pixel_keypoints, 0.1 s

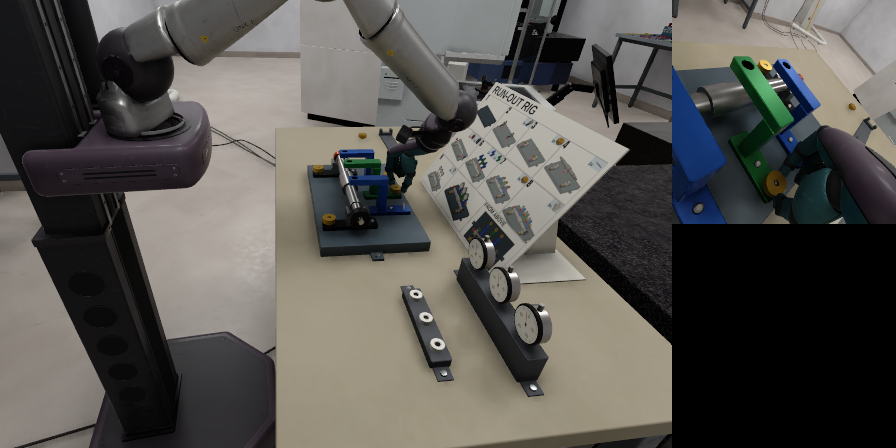R 148 -91 915, -3 84 54, -54 -47 70, 6, tips 9 33 123, 16 65 125, 7 44 77, -10 41 68, -21 39 62. Base. Camera 1331, 4 -84 -55

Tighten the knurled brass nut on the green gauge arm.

R566370497564447494555439500t506492501i499506500m500500500r500500499l500500500 B500500500
